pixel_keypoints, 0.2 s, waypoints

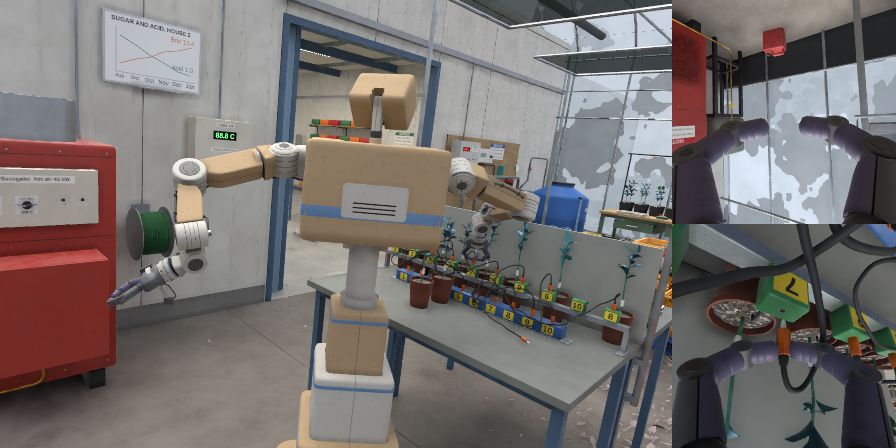R 609 158 1934, 11 68 72, -95 -15 28, 7, tips 0 -12 130, 0 11 132. L -585 196 1136, -88 46 -13, 25 20 -95, 25, tips 0 21 130, 0 -20 131. Base. Camera 625, 9 -98 -18

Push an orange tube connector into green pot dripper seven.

R639526500637553501635552499t500512493i500479486 L318579500273615503277608497t500500500i500499500 B500500500
